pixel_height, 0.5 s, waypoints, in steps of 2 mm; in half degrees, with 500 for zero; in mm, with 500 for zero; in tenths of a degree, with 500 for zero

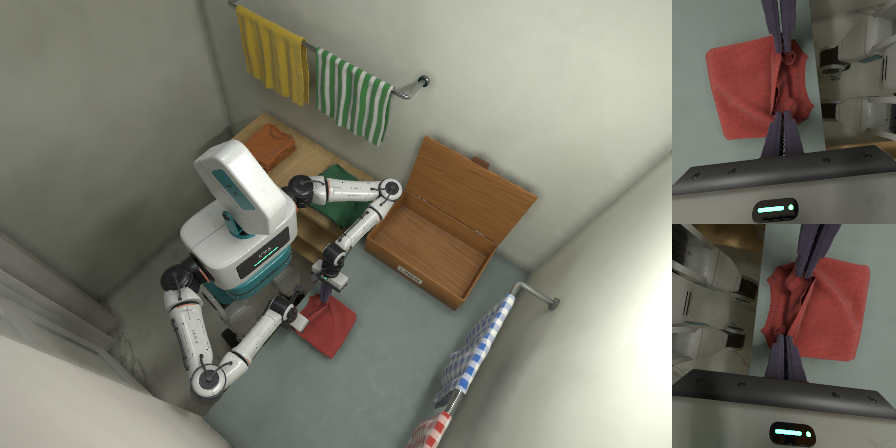R -67 1449 438, 18 98 12, 80 -8 -60, 3. L 23 1448 533, -10 96 -25, -80 7 59, 3. Base. Camera 2303, 4 86 51, 100 -5 0

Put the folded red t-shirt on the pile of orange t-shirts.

R298322427501500500531 L323297427501500501531 B500500500
